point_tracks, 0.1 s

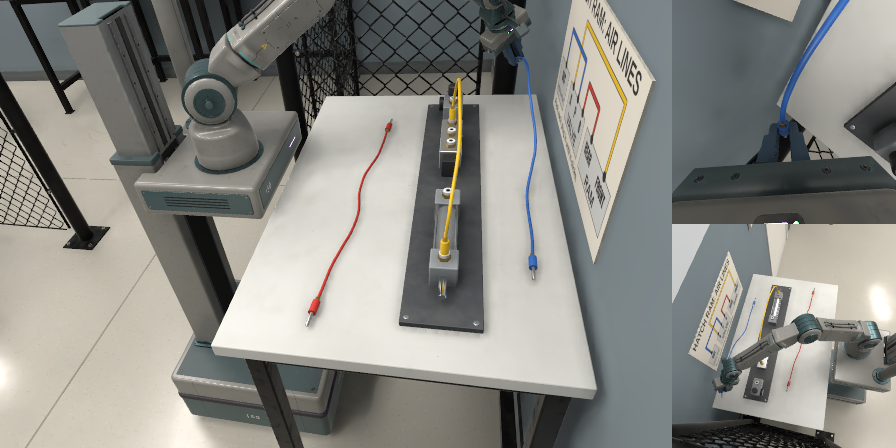R 459 -426 1262, 53 43 73, -73 67 14, 13. Base. Camera 1542, -11 -76 -64
0: (501.2, 22.3, 1.175)
1: (519.7, 51.6, 1.260)
2: (509.6, 60.9, 1.265)
base: (0.000, 0.000, 0.000)

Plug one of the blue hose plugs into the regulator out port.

0: (494.5, 12.7, 1.168)
1: (515.0, 45.2, 1.246)
2: (509.6, 51.3, 1.247)
